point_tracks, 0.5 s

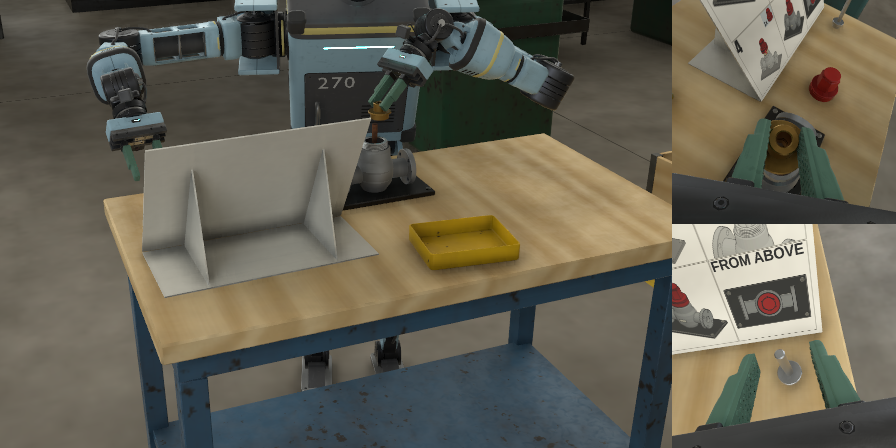R -371 -105 1830, 36 86 -36, -89 20 -40, 46. L 94 -259 1956, -57 81 -16, -64 -32 70, 25. Base. Camera 807, -1 -91 -42
0: (132.1, 121.0, 1.873)
1: (164.9, 167.2, 1.843)
2: (132.9, 173.2, 1.816)
10: (410.3, 57.8, 1.976)
11: (371.9, 99.2, 1.972)
12: (386.3, 103.9, 1.941)
base: (0.000, 0.000, 0.000)

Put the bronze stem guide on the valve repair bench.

0: (132.3, 121.0, 1.873)
1: (165.2, 167.2, 1.843)
2: (133.1, 173.2, 1.817)
10: (444.7, 83.9, 1.962)
11: (415.4, 129.0, 1.938)
12: (423.2, 130.9, 1.926)
